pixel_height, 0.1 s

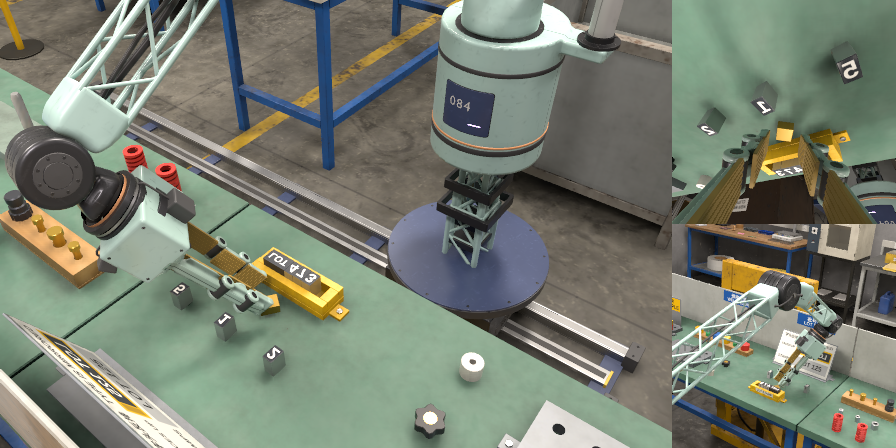R -145 680 621, 58 80 16, -25 0 97, 44. Camera 735, -2 67 75, 100 3 0

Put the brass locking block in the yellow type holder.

R251292044500500500500
